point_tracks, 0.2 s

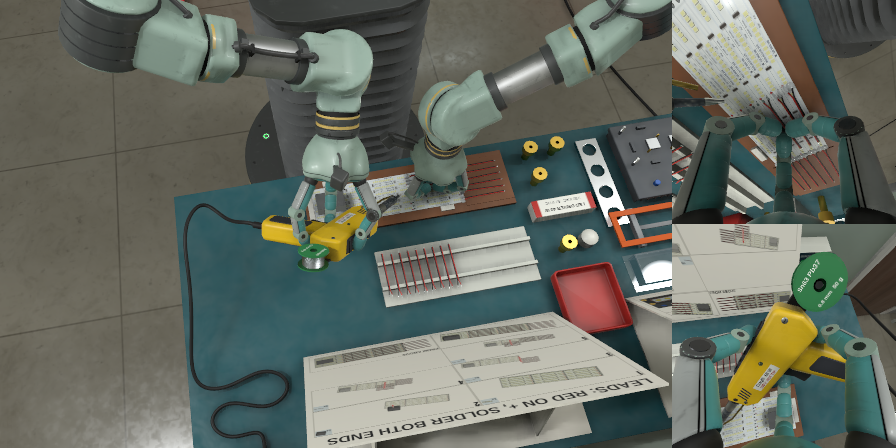R -6 15 836, -5 92 40, -89 -22 40, 63, tips 0 -42 146, 33 19 146, -34 20 146. L 172 -69 1046, 2 39 92, -18 -91 38, 6, tips 0 11 131, 10 -6 132, -9 -6 132. Base. Camera 951, -2 -38 -92
0: (334.8, 153.6, 0.788)
1: (356.6, 239.8, 0.819)
2: (305.7, 226.7, 0.852)
3: (0.000, -0.042, 0.146)
4: (0.033, 0.019, 0.146)
5: (-0.034, 0.020, 0.146)
10: (439.1, 152.5, 0.935)
11: (427.7, 179.1, 1.051)
12: (431.1, 191.7, 1.041)
13: (0.000, 0.011, 0.131)
14: (0.010, -0.006, 0.132)
15: (-0.009, -0.006, 0.132)
base: (0.000, 0.000, 0.000)

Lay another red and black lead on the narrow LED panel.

0: (335.1, 153.0, 0.787)
1: (352.2, 238.1, 0.822)
2: (310.2, 227.3, 0.849)
3: (0.001, -0.012, 0.137)
4: (0.005, -0.010, 0.129)
5: (-0.018, 0.009, 0.140)
10: (439.0, 152.4, 0.936)
11: (427.0, 176.8, 1.054)
12: (431.7, 193.7, 1.040)
13: (0.000, 0.016, 0.133)
14: (0.013, -0.007, 0.133)
15: (-0.013, -0.007, 0.133)
